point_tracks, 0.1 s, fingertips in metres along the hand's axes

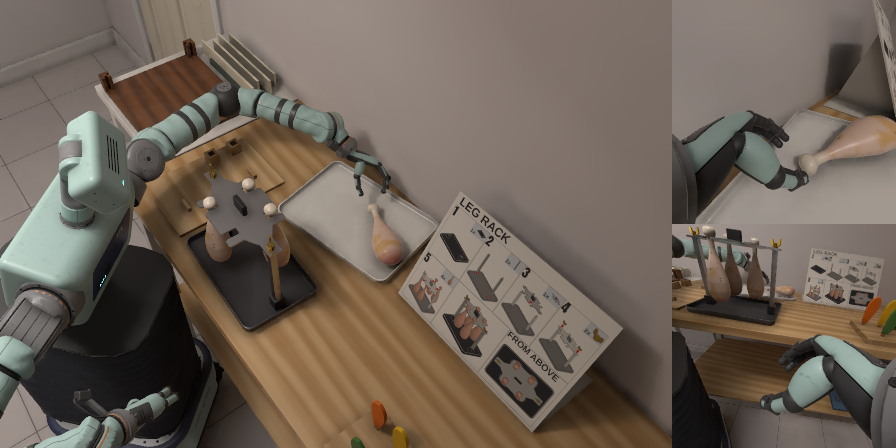R -368 347 1260, -22 8 97, 93 -28 23, 46, tips 12 10 105, 18 68 105, 4 69 105. L 94 -86 1637, 11 99 9, -99 12 -10, 47, tips 13 -10 105, 17 -69 105, 3 -69 105. Base. Camera 1262, 0 -64 -77
0: (146.2, 409.4, 1.143)
1: (134.1, 402.7, 1.252)
2: (167.0, 391.4, 1.267)
3 thumb: (0.012, 0.010, 0.105)
4 index: (0.018, 0.068, 0.105)
5 middle: (0.004, 0.069, 0.105)
10: (366.3, 143.4, 1.627)
11: (358.8, 191.2, 1.634)
12: (383.9, 188.2, 1.641)
13 thumb: (0.013, -0.010, 0.105)
14 index: (0.017, -0.069, 0.105)
15 middle: (0.003, -0.069, 0.105)
base: (0.000, 0.000, 0.000)

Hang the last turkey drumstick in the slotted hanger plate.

0: (146.2, 409.6, 1.143)
1: (134.1, 402.8, 1.252)
2: (167.0, 391.4, 1.267)
3 thumb: (0.013, 0.009, 0.105)
10: (366.5, 143.6, 1.626)
11: (358.9, 191.3, 1.633)
12: (384.0, 188.4, 1.640)
